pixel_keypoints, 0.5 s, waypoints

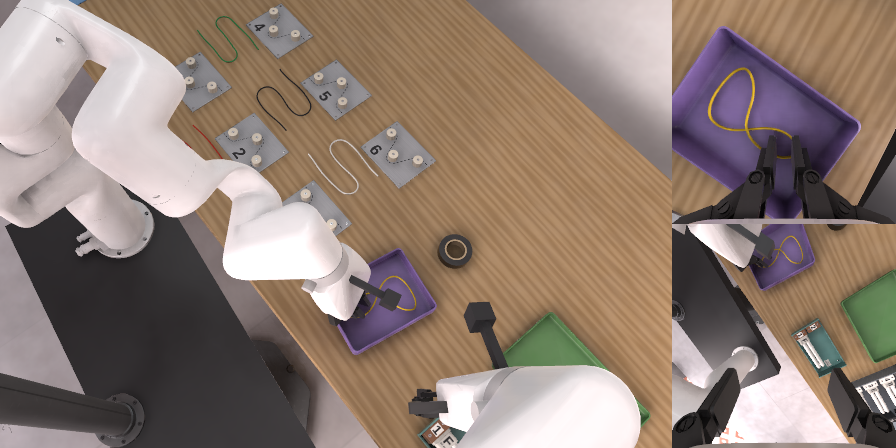R 152 213 688, -16 25 95, 98 -2 17, 89. L 35 139 990, 34 51 79, -43 83 -35, 16. Camera 1808, 2 -38 -92

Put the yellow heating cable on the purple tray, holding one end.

R668768500581765500665756500 L489538418506620418525559434
